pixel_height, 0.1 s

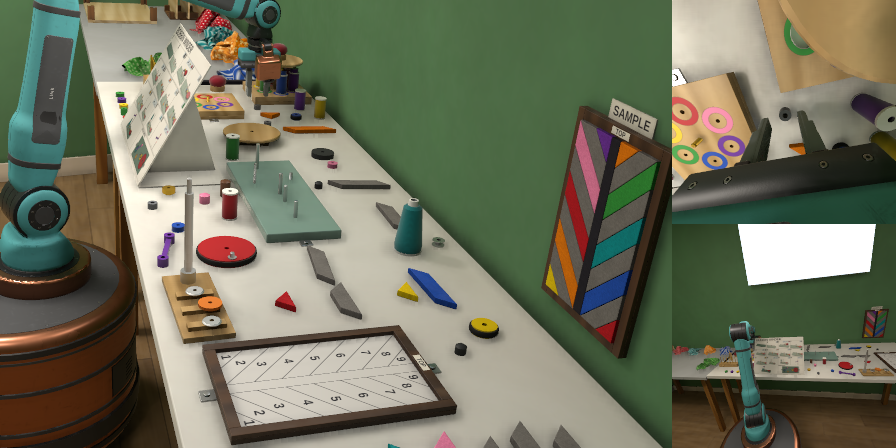R -168 641 2296, 0 100 0, 95 0 31, 37. Base. Camera 690, 3 41 91, 100 -8 0

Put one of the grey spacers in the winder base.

R257092046
